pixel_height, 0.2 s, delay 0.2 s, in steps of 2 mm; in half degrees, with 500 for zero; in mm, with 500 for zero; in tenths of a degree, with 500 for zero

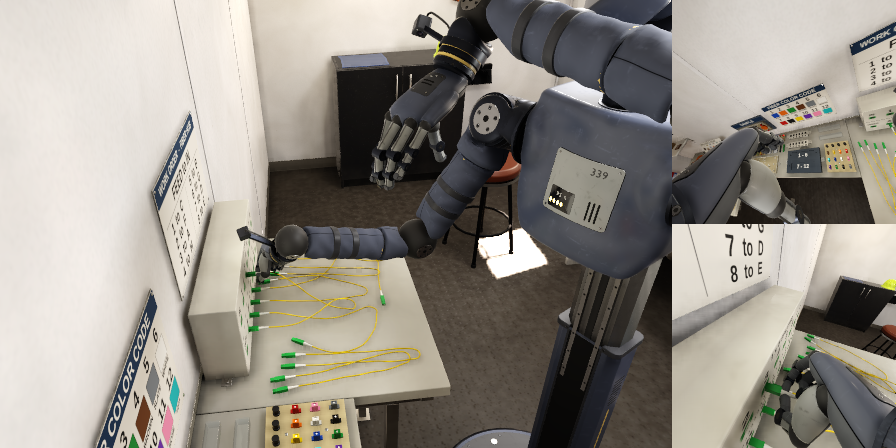R -231 762 983, -44 90 -4, -9 0 100, 0, tips 17 38 105, 20 53 108, 6 45 63, -10 41 57, -22 42 51. L 94 314 659, 0 100 0, 84 0 54, 96, tips 15 12 123, 21 -106 124, 4 -106 125, -13 -107 122, -28 -104 102. Base. Camera 1787, -2 53 85, 100 5 0

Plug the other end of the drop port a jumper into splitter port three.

R256277513500499500500t502509496i501489494m500500500r500500500l501499500 L406166736500500500500 B500500501
